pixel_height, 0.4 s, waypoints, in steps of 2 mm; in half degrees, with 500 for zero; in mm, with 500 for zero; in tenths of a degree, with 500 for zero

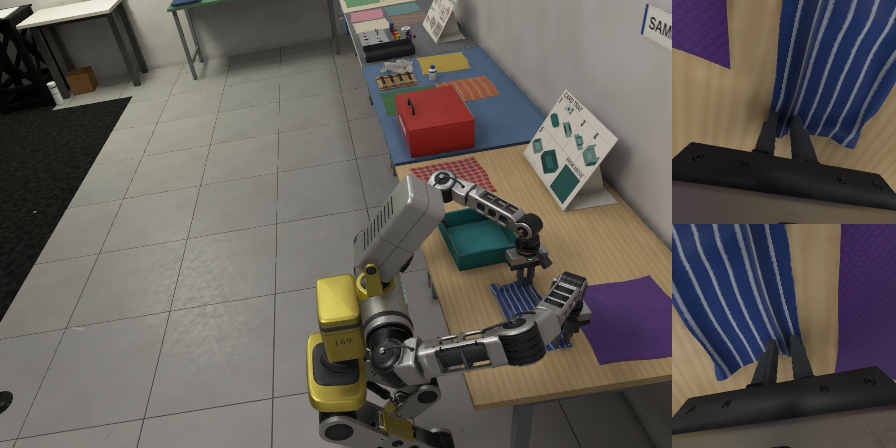R 438 1191 960, 0 100 4, 99 0 13, 18. L 407 1192 1196, 0 100 -3, -99 0 -13, 18. Base. Camera 2006, -9 59 80, 99 15 0

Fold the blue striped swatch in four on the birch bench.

R563338407500500500509 L526280407500500500506 B500500500
